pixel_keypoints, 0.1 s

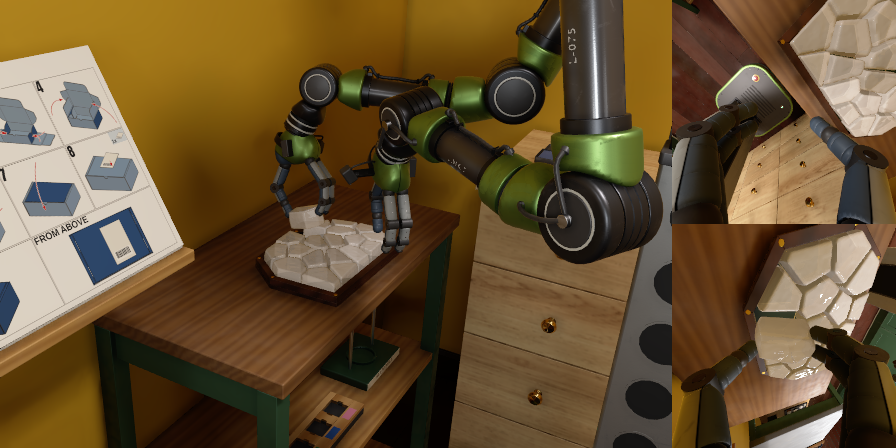R -59 -30 1398, 13 99 10, 88 -7 -46, 55, tips 0 -36 145, 12 35 147, -12 35 147. L 82 16 1219, -4 91 42, -27 -41 87, 58, tips 0 38 145, 12 -37 146, -12 -37 147. Base. Camera 641, 4 -91 -42

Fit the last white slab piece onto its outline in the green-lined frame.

R460397506455491503481489509t500510499i500492499m500492499 L553413500542500498556527502i500500500m500500500 B500500500
